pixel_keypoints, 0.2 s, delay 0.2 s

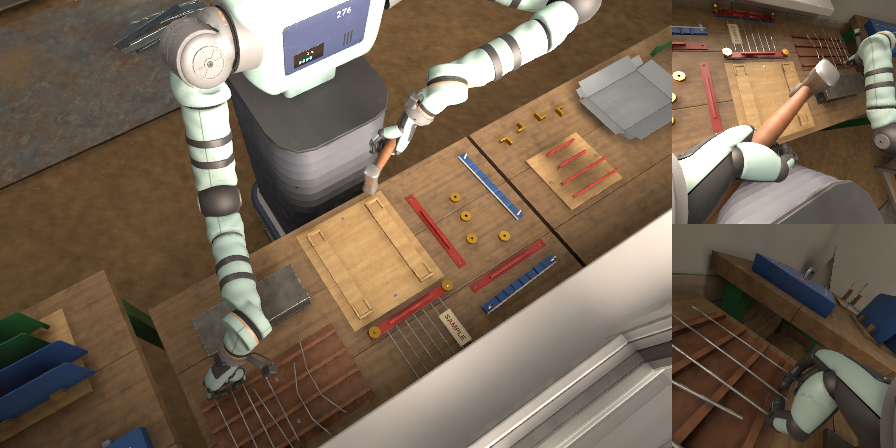R -219 346 934, 13 61 78, -87 45 -20, 5, tips 14 27 91, 15 51 92, 6 37 56. L 68 -177 965, -91 -1 41, -21 -86 -47, 0, tips 29 -55 85, 17 -36 54, 5 -34 54. Base. Camera 1001, 0 -43 -90

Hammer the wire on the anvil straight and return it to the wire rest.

R374713489400739491387750490t500499500i500502500m499500506 L585369499530370499531383499t500497498i501495493m500500499 B500500500
